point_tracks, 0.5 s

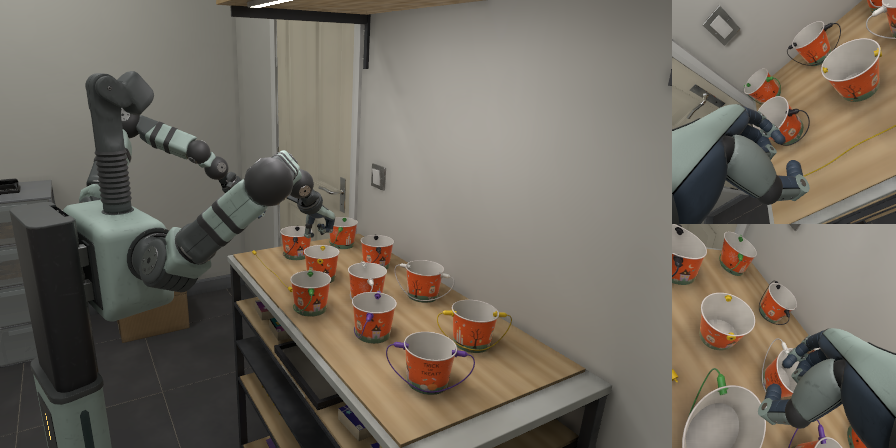R -52 35 1349, -14 89 43, 73 -20 66, 14, tips 14 21 90, 14 58 92, 6 37 62, -9 33 55. L -260 -13 1564, 8 98 19, -79 18 -59, 14, tips 14 -21 91, 14 -58 92, 6 -36 62, -8 -34 55. Base. Camera 677, 2 -95 -32
0: (321.7, 195.4, 1.298)
1: (311.3, 237.1, 1.338)
2: (320.7, 234.4, 1.360)
3: (0.014, 0.021, 0.090)
4: (0.014, 0.058, 0.092)
5: (0.006, 0.037, 0.062)
6: (-0.009, 0.033, 0.055)
10: (248.4, 181.3, 1.542)
11: (248.0, 220.0, 1.554)
12: (257.6, 218.1, 1.574)
13: (0.014, -0.021, 0.091)
14: (0.014, -0.058, 0.092)
15: (0.006, -0.036, 0.062)
16: (-0.008, -0.034, 0.055)
base: (0.000, 0.000, 0.000)

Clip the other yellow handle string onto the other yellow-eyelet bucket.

0: (321.6, 195.4, 1.296)
1: (311.2, 237.2, 1.336)
2: (320.8, 234.4, 1.359)
3: (0.014, 0.020, 0.091)
5: (0.006, 0.036, 0.062)
10: (269.7, 202.9, 1.479)
11: (268.1, 243.0, 1.492)
12: (278.5, 241.1, 1.509)
13: (0.013, -0.020, 0.091)
14: (0.014, -0.059, 0.091)
